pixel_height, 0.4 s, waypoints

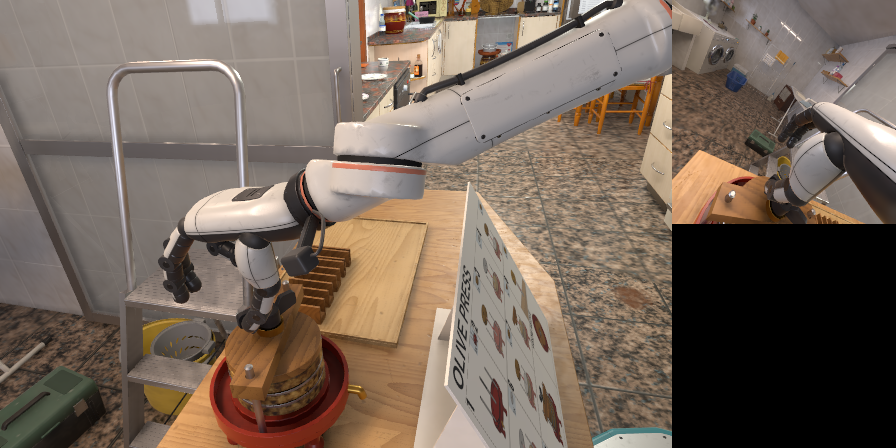R -176 341 451, -32 94 13, -87 -34 36, 74, tips 22 17 177, 34 112 178, 9 112 178, -14 57 94, -30 55 85. Base. Camera 555, -3 47 88, 100 7 0

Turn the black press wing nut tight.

R213295214500500501486t500512500m500500500r500500499l500501499 B500500500
